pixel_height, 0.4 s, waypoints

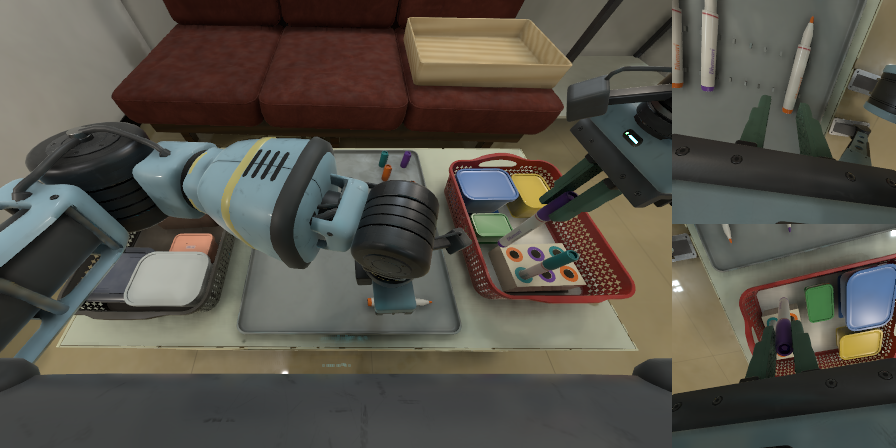R 297 246 171, 0 100 -1, -1 1 100, 18. L 86 389 100, 15 99 0, 1 0 -100, 30. Base. Head 0 60. Camera 467, 0 87 50, 100 0 0

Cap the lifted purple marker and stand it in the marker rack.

R625218209500500499482 L399296056500500517500 B500500500 E500500
